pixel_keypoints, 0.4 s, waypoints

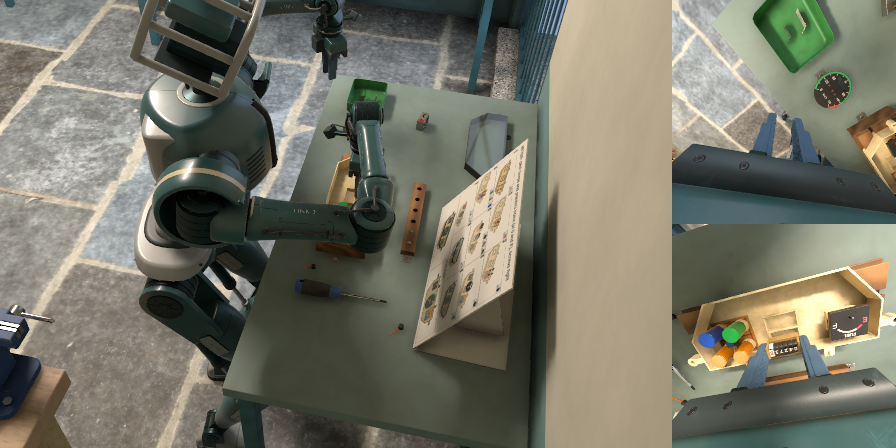R 60 -91 1670, -3 68 74, 21 -72 67, 42. L -17 -403 1869, -2 68 74, 44 67 -60, 22. Base. Camera 1256, 3 -68 -74

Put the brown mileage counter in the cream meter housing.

R527389504522458506526434503 L493212500 B500500500
